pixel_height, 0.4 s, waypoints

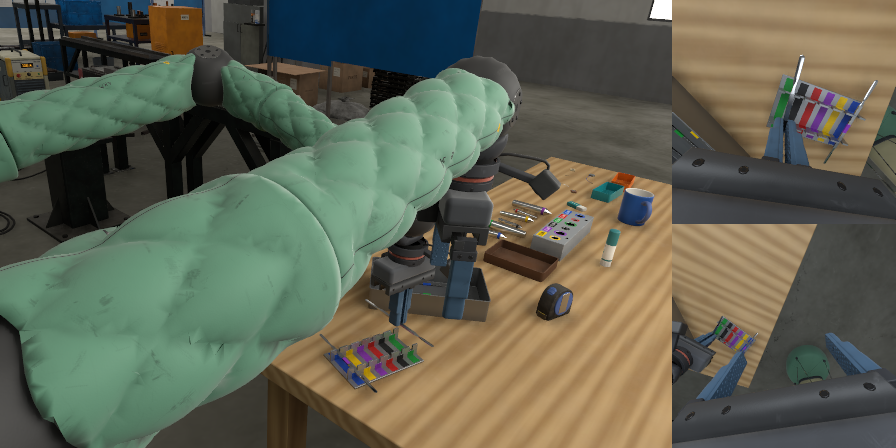R 148 305 542, 0 100 0, -5 0 -100, 110. L 145 533 801, 0 100 0, -79 0 -62, 5. Camera 601, 3 41 91, 100 -6 0

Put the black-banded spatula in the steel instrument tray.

R445279295 L418287080501435500495
